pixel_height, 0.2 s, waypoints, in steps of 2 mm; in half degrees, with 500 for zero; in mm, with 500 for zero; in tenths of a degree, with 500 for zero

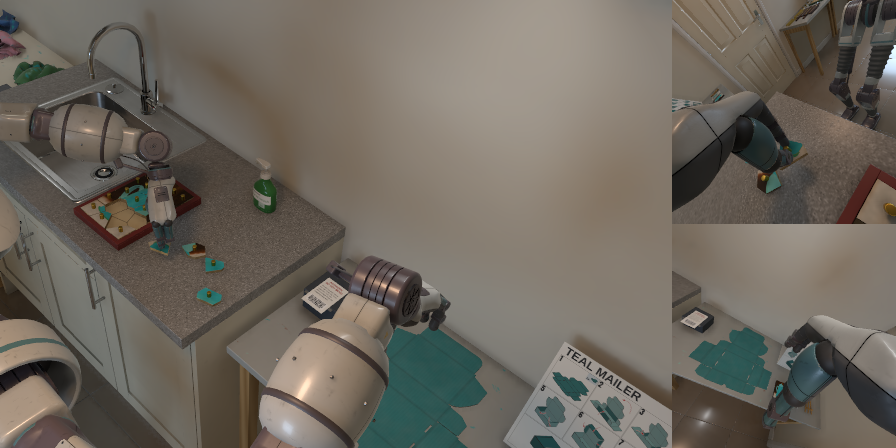R 207 932 758, 0 100 0, 71 0 70, 119, tips 21 -14 152, 30 130 154, 6 130 155. L -345 1294 1337, -1 100 1, -37 -1 93, 0, tips 21 -43 153, 24 -71 156, 9 -54 86. Base. Camera 2286, 6 66 74, 100 -10 0

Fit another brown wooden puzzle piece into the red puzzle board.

R402336677500500500500t500500500i500500500m500500500 L156235496500465499500t500495499i501505499m500500500 B500500500
